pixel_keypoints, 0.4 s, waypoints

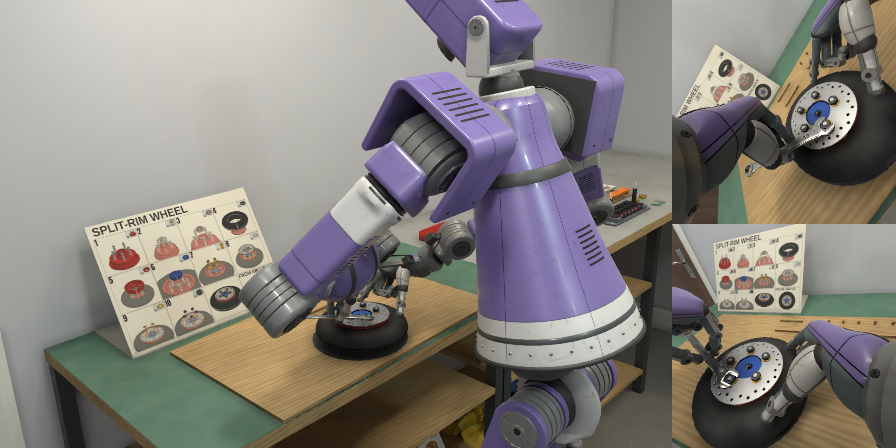R 97 179 1525, -43 88 -19, -70 -19 69, 71, tips 15 -13 123, 16 103 125, 6 43 74, -10 40 66. L 5 186 1422, -21 95 24, 40 31 -86, 8, tips 15 -34 124, 23 -57 125, 6 -58 125, -10 -43 56. Base. Camera 709, -5 -95 -31

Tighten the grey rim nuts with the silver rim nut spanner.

R565552501556631505531617498t493517503i497488502m500500499r500500499 L514551504502634508500628504t503480493i498511496m499509496r500501500 B500500500
